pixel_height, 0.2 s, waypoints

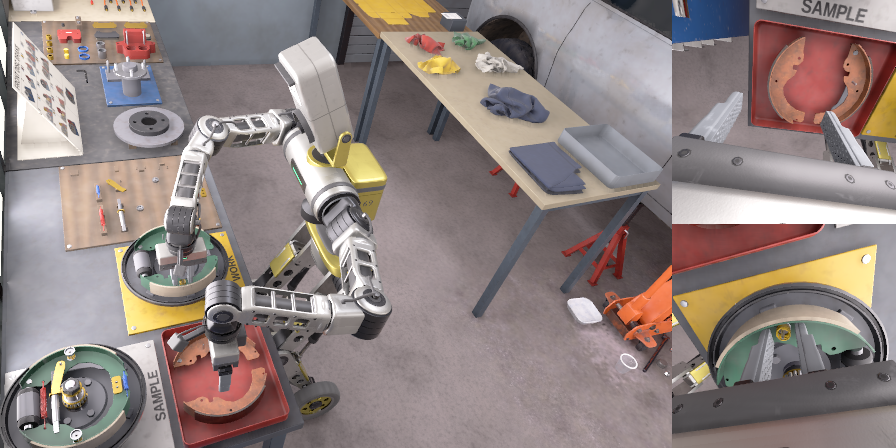R -200 1060 848, 0 100 0, -92 0 -39, 26. L -62 959 561, 0 100 0, -31 0 95, 90. Base. Camera 1165, 13 68 72, 98 -18 0

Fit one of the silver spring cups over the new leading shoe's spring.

R181276115 B500500500
